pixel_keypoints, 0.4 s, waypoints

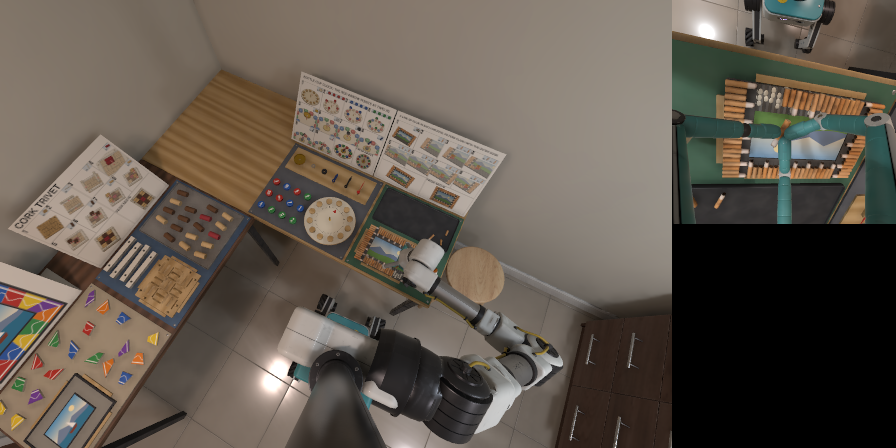R 232 157 1173, -12 23 97, -67 -74 9, 4, tips 0 -11 167, 6 4 168, -6 4 168. Camera 1178, 0 -36 -93

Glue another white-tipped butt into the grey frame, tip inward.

R566565522556573519552570517t500504498i496497497m504497497
